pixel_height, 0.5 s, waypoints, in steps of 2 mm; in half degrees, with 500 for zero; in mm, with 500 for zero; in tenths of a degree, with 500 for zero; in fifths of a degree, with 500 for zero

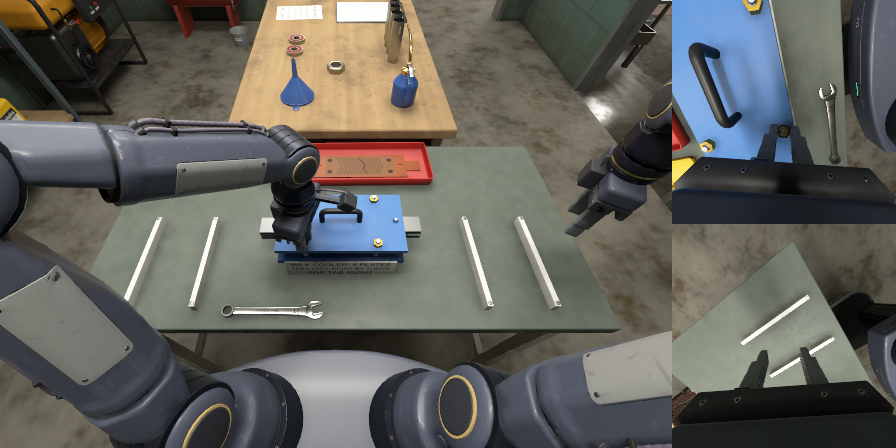R 429 437 316, 0 100 0, -50 0 -87, 45. L -65 515 318, 1 100 0, -29 0 -96, 18. Base. Head 0 55. Camera 1453, 0 82 57, 100 0 0

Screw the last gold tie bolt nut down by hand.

R575217508 L303240469500503500510 B500500500
